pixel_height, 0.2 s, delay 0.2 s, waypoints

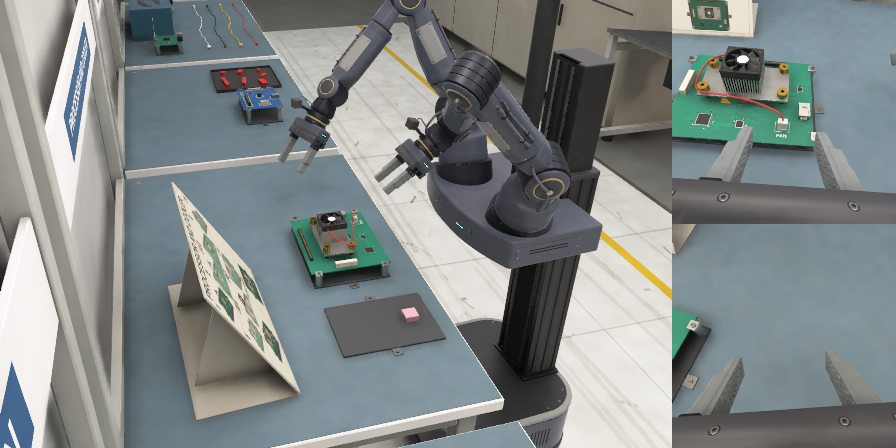R -118 792 1627, -50 77 -40, -63 0 78, 78. L 123 768 1466, -77 61 -21, -26 0 97, 58. Base. Camera 908, 0 52 86, 100 0 0

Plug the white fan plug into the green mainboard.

R291162116500499500500 L387171171501499499501 B500499500
